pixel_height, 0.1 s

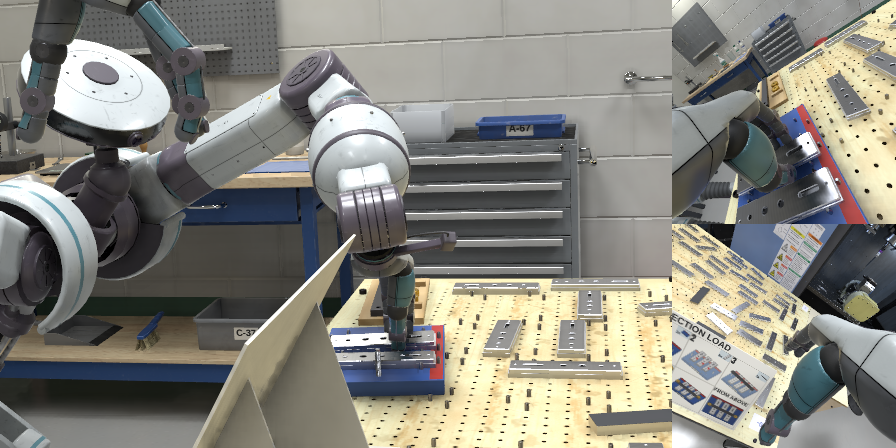R -191 78 903, 0 100 0, 98 0 -22, 119, tips 21 -14 152, 30 130 154, 6 130 155. L 65 468 1543, 2 99 15, -7 15 -99, 32, tips 21 -32 153, 33 -85 154, 9 -85 154. Camera 521, -1 19 98, 100 6 0

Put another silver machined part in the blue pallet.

R109119444500500500500t500500500i500500500m500500500 L396333052499500501485t504466488i498518495m499517494
